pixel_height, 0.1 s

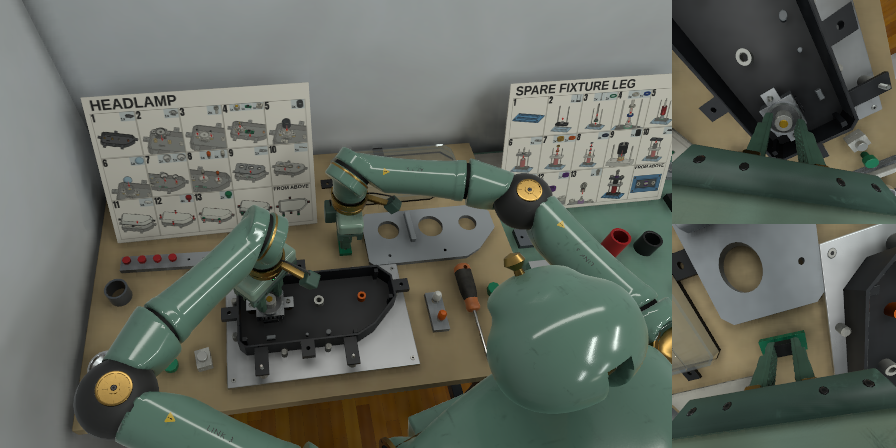R 53 873 576, -1 100 0, 9 0 -100, 21. L -91 842 419, -1 100 0, -60 -1 -80, 32. Base. Camera 902, 3 82 57, 100 -4 0

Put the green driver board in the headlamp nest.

R343233055500513500480 L262297078499491499500
